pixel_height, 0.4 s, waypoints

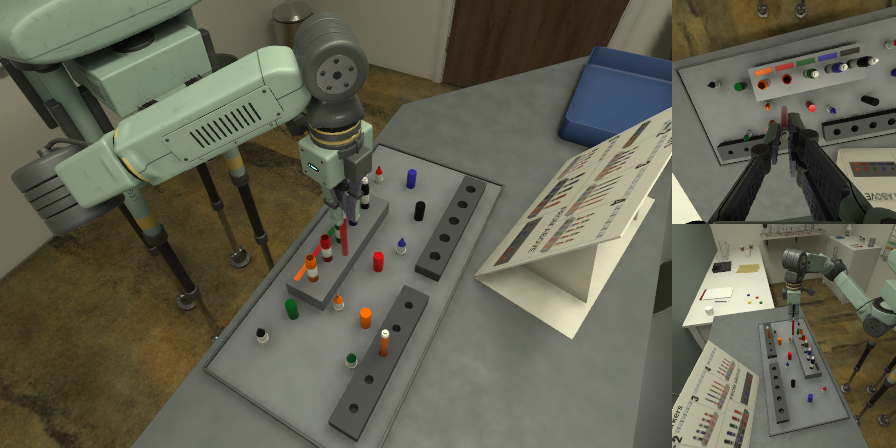R -17 475 402, 1 100 -1, 69 0 73, 9. Base. Camera 707, -4 78 62, 100 5 0

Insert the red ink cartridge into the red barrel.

R318191232501500501491 B500500500
